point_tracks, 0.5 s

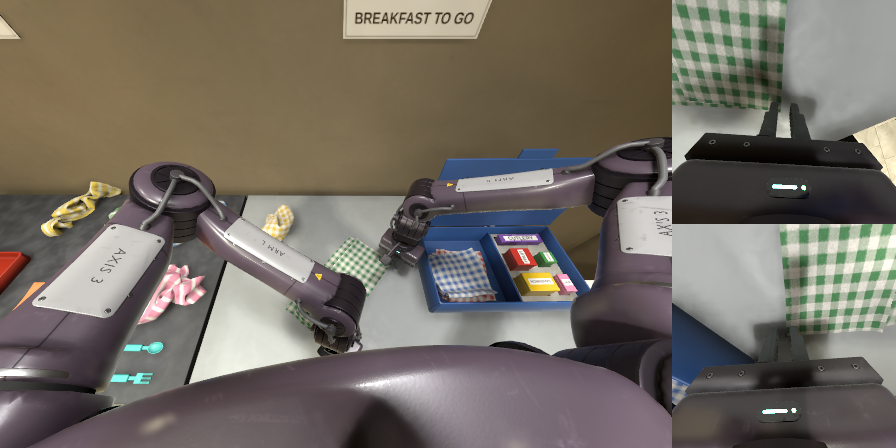R 181 121 706, 0 59 81, -79 -50 36, 16. L 0 308 571, 0 59 81, 79 50 -36, 16. Base. Head -8 54. Camera 668, 0 -59 -81
0: (402.0, 241.7, 0.608)
1: (397.8, 264.9, 0.699)
2: (387.7, 258.4, 0.712)
10: (334.9, 336.0, 0.474)
11: (340.6, 349.5, 0.564)
12: (329.4, 339.6, 0.578)
base: (0.000, 0.000, 0.000)
head: (-0.140, 0.941)

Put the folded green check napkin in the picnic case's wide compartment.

0: (406.3, 238.4, 0.586)
1: (401.5, 262.8, 0.677)
2: (391.0, 256.2, 0.690)
10: (336.8, 336.0, 0.452)
11: (342.6, 350.0, 0.543)
12: (330.9, 339.7, 0.556)
